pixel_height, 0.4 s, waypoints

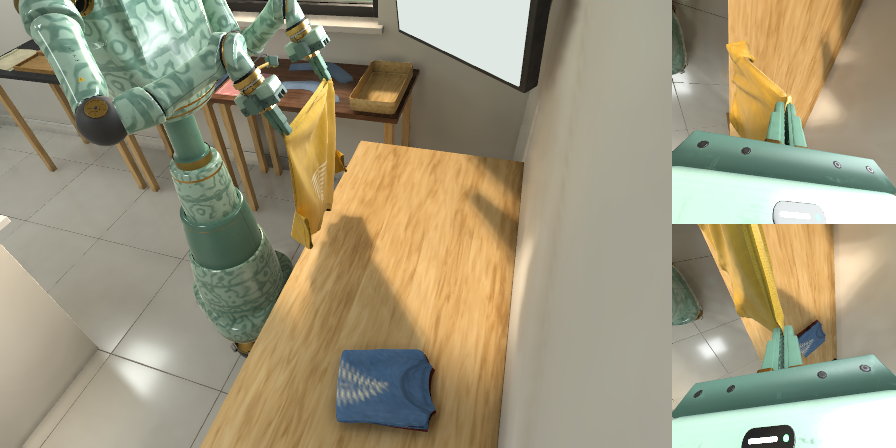R -170 564 884, 45 89 -12, 83 -46 -31, 4. L -80 567 1145, 42 89 -19, 84 -46 -28, 3. Base. Camera 1015, -6 71 70, 100 9 0

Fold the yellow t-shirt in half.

R284129451500500500499 L324075448500500500499
